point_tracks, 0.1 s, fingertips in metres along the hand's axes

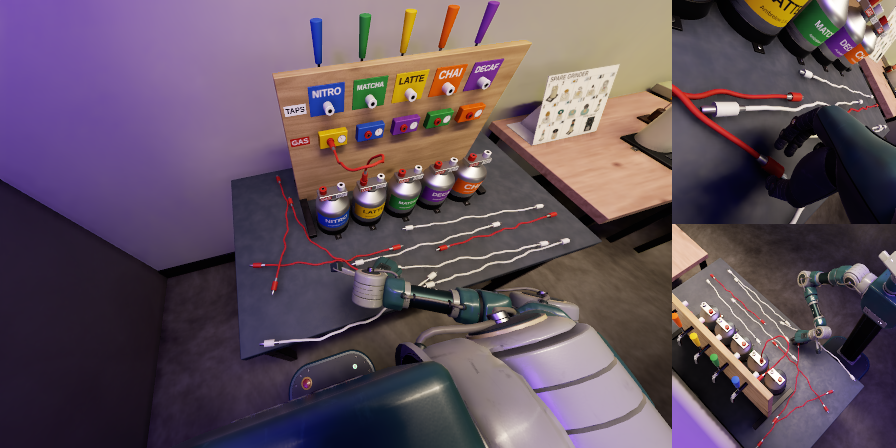R 142 175 711, 14 59 80, 51 -74 45, 31, tips 15 23 125, 23 70 125, 6 69 125, -10 40 66, -22 39 60. Base. Head -16 56. Camera 720, 0 -56 -83
0: (380.2, 261.2, 0.615)
1: (376.2, 285.1, 0.700)
2: (382.9, 271.5, 0.723)
3 thumb: (0.015, 0.023, 0.125)
4 index: (0.023, 0.070, 0.125)
5 middle: (0.006, 0.069, 0.125)
6 ring: (-0.010, 0.040, 0.066)
7 little: (-0.022, 0.039, 0.060)
base: (0.000, 0.000, 0.000)
head: (-0.283, 0.978)

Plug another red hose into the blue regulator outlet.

0: (379.8, 262.4, 0.624)
1: (376.3, 284.8, 0.710)
2: (382.1, 273.2, 0.729)
3 thumb: (0.015, 0.025, 0.125)
4 index: (0.023, 0.068, 0.125)
5 middle: (0.006, 0.066, 0.125)
6 ring: (-0.010, 0.040, 0.065)
7 little: (-0.021, 0.039, 0.060)
